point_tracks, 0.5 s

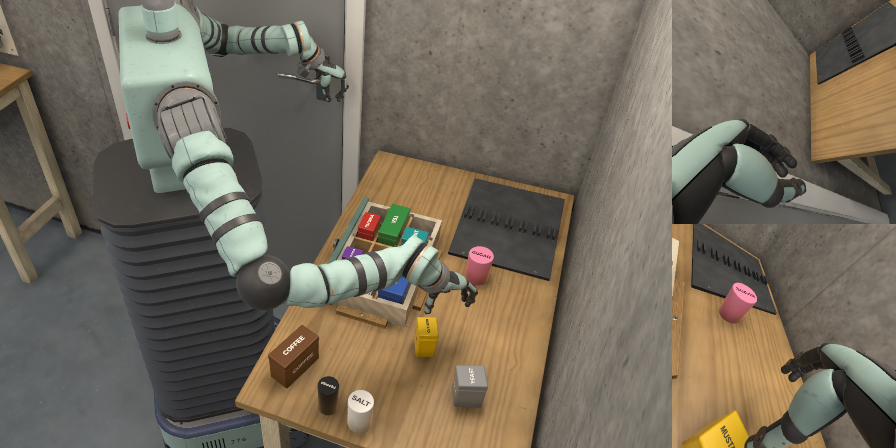R 231 166 1320, -1 73 68, 94 -22 25, 73, tips 12 -4 105, 18 82 106, 3 82 106. L -6 -344 1728, -1 73 68, -97 17 -19, 13, tips 13 -26 105, 18 -52 106, 3 -52 105. Base. Camera 1136, 1 -74 -68
0: (454.2, 263.4, 1.238)
1: (425.9, 309.0, 1.308)
2: (466.6, 297.7, 1.331)
3: (0.012, -0.004, 0.105)
4: (0.018, 0.082, 0.106)
5: (0.003, 0.082, 0.106)
10: (333.2, 55.8, 1.647)
11: (327.0, 97.0, 1.725)
12: (338.9, 95.4, 1.731)
13: (0.013, -0.026, 0.105)
14: (0.018, -0.052, 0.106)
15: (0.003, -0.052, 0.105)
base: (0.000, 0.000, 0.000)

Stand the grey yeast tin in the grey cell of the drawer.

0: (478.8, 311.4, 1.165)
1: (445.1, 350.8, 1.246)
2: (492.8, 351.3, 1.246)
10: (333.3, 55.8, 1.647)
11: (327.0, 97.0, 1.725)
12: (339.0, 95.4, 1.732)
14: (0.018, -0.051, 0.106)
